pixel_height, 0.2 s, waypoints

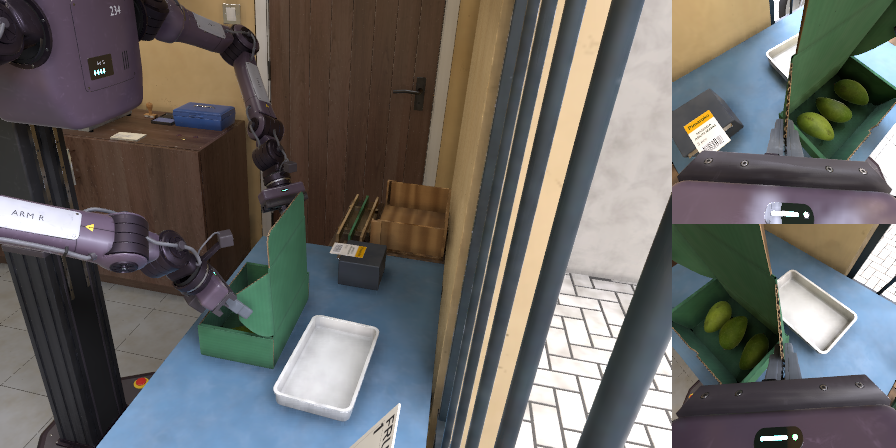R -155 602 789, 56 77 31, 53 -4 -85, 2. L -78 600 1100, 35 76 -54, -86 4 -51, 2. Base. Camera 767, 2 46 89, 100 -4 0

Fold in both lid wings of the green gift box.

R239306161502532492498 L286236163496468495498 B500500500
